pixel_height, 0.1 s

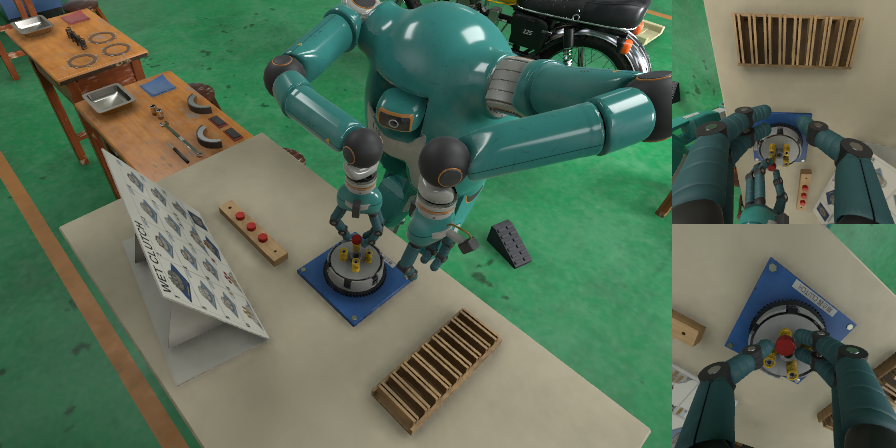R 54 739 671, -1 100 0, 98 1 -19, 23, tips 0 -21 146, 12 19 147, -12 19 147. L 160 643 511, 1 100 0, -76 1 -65, 27, tips 0 23 145, 12 -22 146, -12 -22 146. Base. Camera 848, 1 72 69, 100 -1 0

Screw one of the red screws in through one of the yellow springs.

R356235108501440499500t500500500i500500500m500500500 L421266205500500500501t500501500i500499500m500500500 B500500500
